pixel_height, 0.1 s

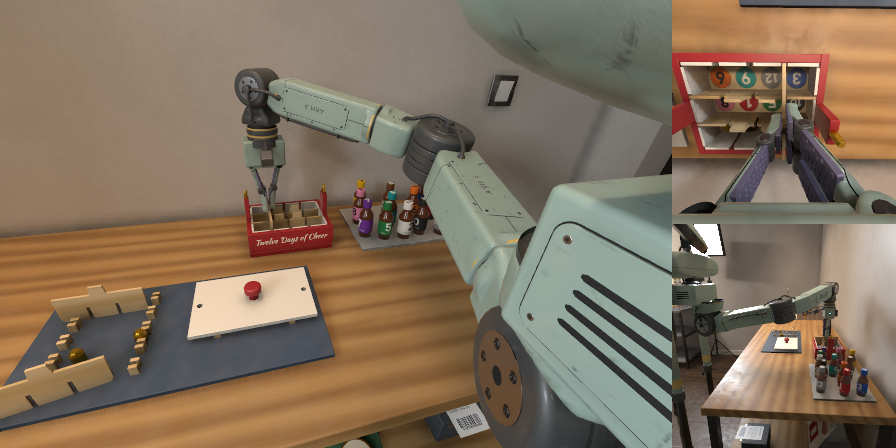R -148 317 650, 0 100 0, -96 0 -27, 3. Base. Camera 418, 2 50 87, 100 -3 0

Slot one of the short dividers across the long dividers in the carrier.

R268208080500501500497 B500500500
